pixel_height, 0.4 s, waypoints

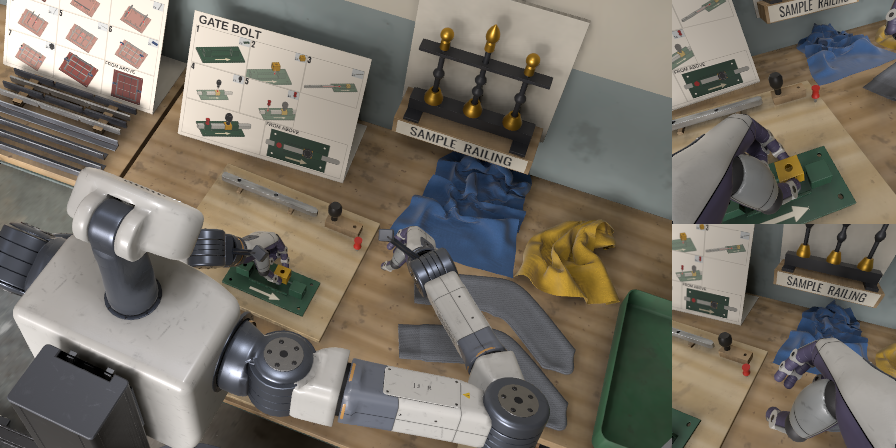R 190 1402 916, -43 88 20, 42 0 91, 30, tips 15 24 124, 23 70 126, 6 69 125, -10 40 66, -22 39 60. L -28 1499 932, 43 88 -18, -39 0 -92, 10, tips 15 -29 124, 16 -64 125, 6 -45 63, -10 -43 56, -22 -42 51. Base. Camera 1565, 5 82 58, 100 -6 0

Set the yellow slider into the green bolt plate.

R390255163500500500499t500500501m500500500r500500500l501500500 L280276052500502500490t502487497i502512496m500500500r500500500l500500500 B500500500
